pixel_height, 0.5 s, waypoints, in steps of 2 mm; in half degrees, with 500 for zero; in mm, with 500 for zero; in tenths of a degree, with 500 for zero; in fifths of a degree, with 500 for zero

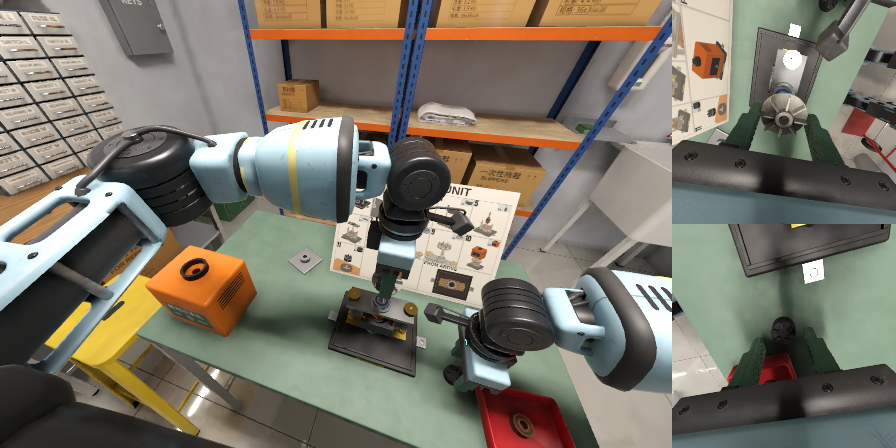R 241 495 154, 0 100 0, 29 0 96, 49. L 95 337 251, 0 100 0, -29 0 -96, 55. Base. Head 12 40. Camera 1342, 0 64 77, 100 0 0

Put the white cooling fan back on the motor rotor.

R456370416500501500500 L385281495500500500490 B500500500
